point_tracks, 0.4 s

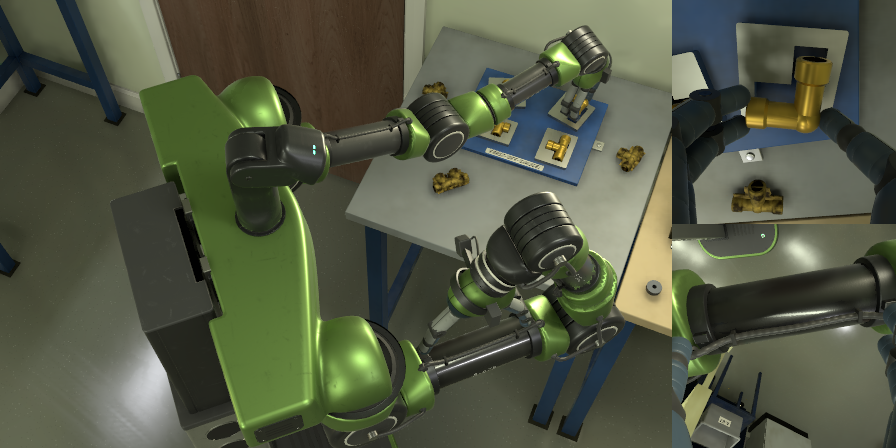R 194 147 1270, 5 52 85, 94 -31 13, 126, tips 0 -75 146, 12 74 147, -12 74 147. L 537 -263 1992, 3 55 84, 66 -64 40, 46, tips 0 32 145, 12 -31 147, -12 -31 147. Base. Camera 2531, -5 -52 -85
0: (480.4, 288.9, 1.167)
1: (424.7, 344.9, 1.260)
2: (520.9, 311.2, 1.279)
3: (0.000, -0.075, 0.146)
4: (0.012, 0.074, 0.147)
5: (-0.012, 0.074, 0.147)
10: (590.9, 65.6, 1.892)
11: (587.7, 94.6, 2.006)
12: (571.0, 112.2, 1.979)
13: (0.000, 0.032, 0.145)
14: (0.012, -0.031, 0.147)
15: (-0.012, -0.031, 0.147)
base: (0.000, 0.000, 0.000)

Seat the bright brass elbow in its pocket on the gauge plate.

0: (480.6, 289.1, 1.168)
1: (424.9, 345.0, 1.261)
2: (521.2, 311.3, 1.279)
10: (589.6, 66.5, 1.895)
11: (585.5, 97.2, 2.005)
12: (572.6, 111.1, 1.986)
13: (0.000, 0.023, 0.144)
14: (0.012, -0.023, 0.146)
15: (-0.012, -0.023, 0.146)
base: (0.000, 0.000, -0.001)
